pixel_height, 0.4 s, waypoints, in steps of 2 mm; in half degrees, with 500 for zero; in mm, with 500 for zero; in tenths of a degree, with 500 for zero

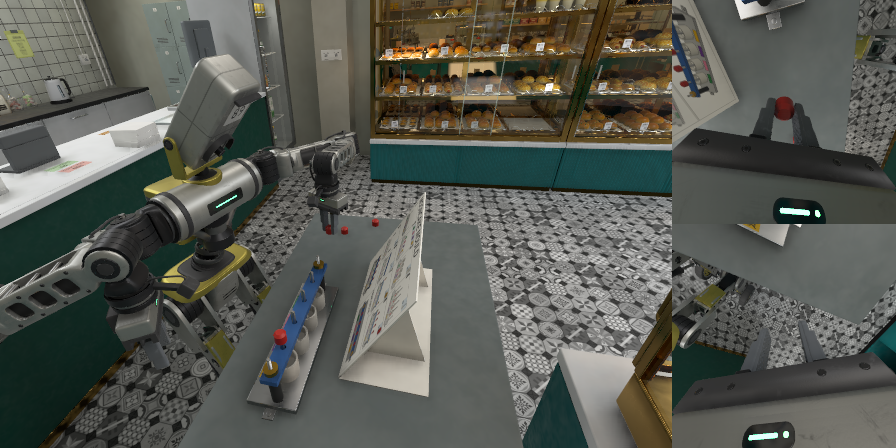R -335 481 390, 0 100 0, 35 0 -94, 39. L -49 542 866, 0 100 0, -77 0 63, 24. Base. Camera 1529, -3 52 85, 100 6 0

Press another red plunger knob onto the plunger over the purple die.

R159352521500499500500 L320237506500486500486 B500500500
